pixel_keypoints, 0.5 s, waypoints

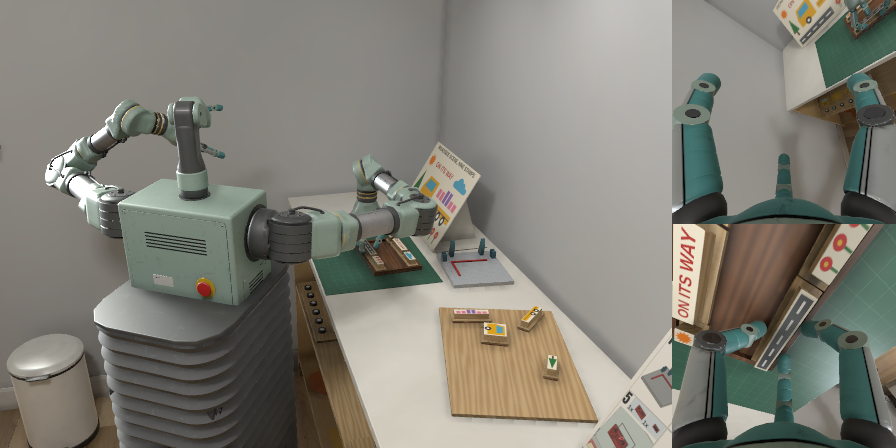R 89 65 1875, 0 92 40, -97 10 -23, 45, tips 0 -31 146, 26 15 147, -26 16 146. L -353 -250 1778, 75 11 66, 40 71 -58, 142, tips 0 82 147, 71 -41 147, -71 -41 147. Base. Camera 846, -1 -92 -40

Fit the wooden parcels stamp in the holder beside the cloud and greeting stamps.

R537455459548498478526509474t500499500i500500500m500500500 L337355500 B500500500
